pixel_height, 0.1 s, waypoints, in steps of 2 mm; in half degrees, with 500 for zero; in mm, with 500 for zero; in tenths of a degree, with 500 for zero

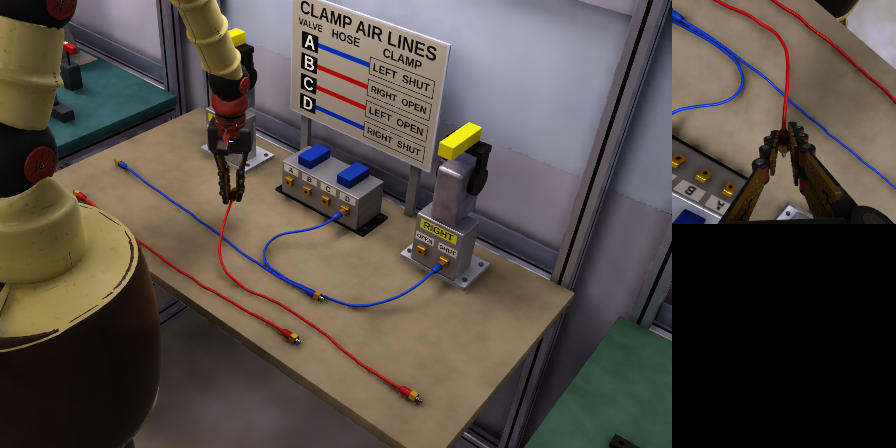R -183 941 1342, -1 100 0, -100 -1 3, 15. Base. Camera 1901, 3 60 80, 100 -5 0

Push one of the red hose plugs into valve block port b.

R253189479499527500485 B500500500
